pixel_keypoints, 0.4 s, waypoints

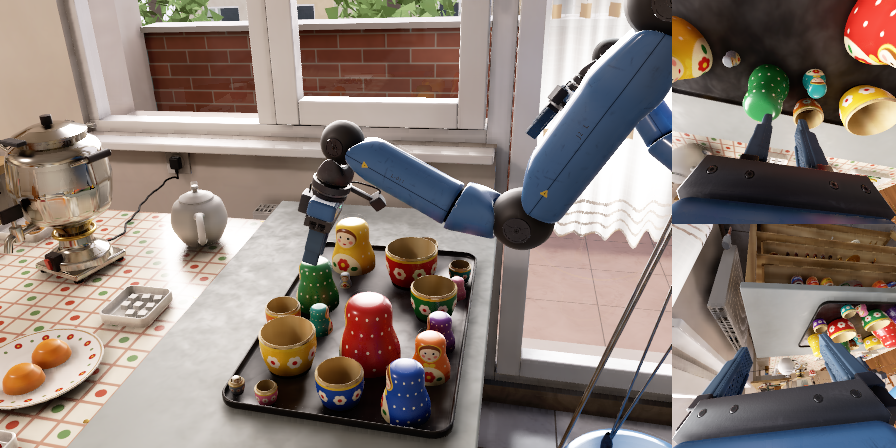R 462 -194 1420, -57 75 34, 1 42 -91, 94. L -41 52 1167, -23 85 47, -23 42 -88, 33. Base. Camera 676, -5 -91 -42

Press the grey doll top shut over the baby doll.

L518452563496537568507520563 B500500500
